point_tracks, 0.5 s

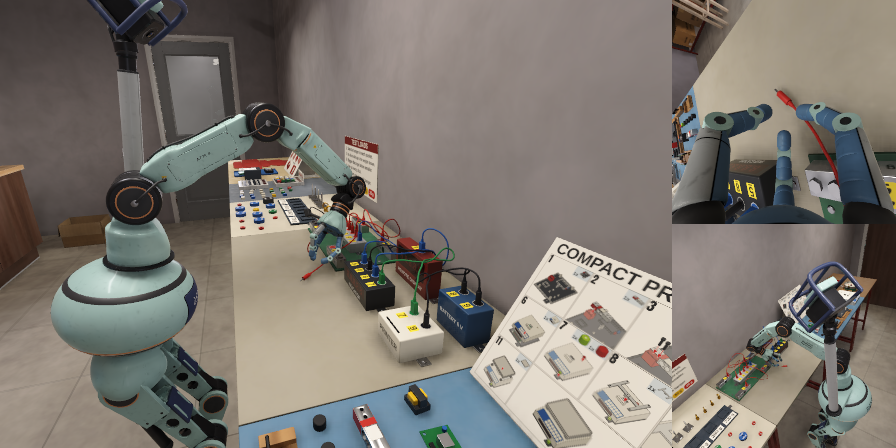R -58 99 1067, -43 86 -27, 48 47 75, 32, tips 0 -24 146, 21 13 146, -21 12 146. Base. Camera 499, -1 -94 -33
0: (332.8, 221.4, 1.100)
1: (311.5, 251.8, 1.048)
2: (320.3, 258.6, 1.087)
3: (0.000, -0.024, 0.146)
4: (0.021, 0.013, 0.146)
5: (-0.021, 0.012, 0.146)
base: (0.000, 0.000, 0.000)

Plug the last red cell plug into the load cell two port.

0: (329.9, 226.6, 1.094)
1: (309.2, 257.9, 1.045)
2: (316.6, 263.4, 1.078)
3: (0.000, -0.019, 0.146)
4: (0.017, 0.010, 0.146)
5: (-0.017, 0.010, 0.146)
